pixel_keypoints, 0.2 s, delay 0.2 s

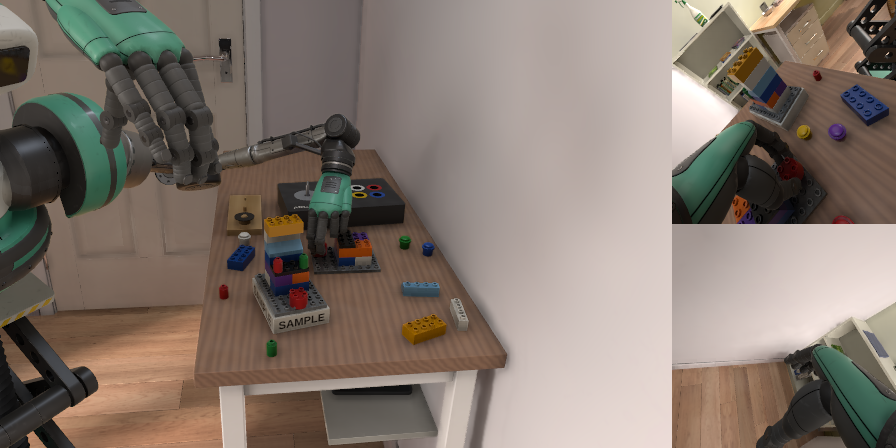R -154 -65 480, -4 90 42, 85 25 -46, 96, tips 15 -12 123, 21 106 124, 4 106 125, -13 107 122, -28 104 102. L -31 38 1082, -6 90 43, 17 -41 89, 23, tips 19 -26 125, 23 -65 126, 7 -64 125, -10 -43 55, -22 -42 50. Base. Camera 537, 4 -90 -43

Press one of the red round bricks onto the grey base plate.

R305162500 L488448502486529496482539509t501464485i497523491m499514494r500500500l501501501
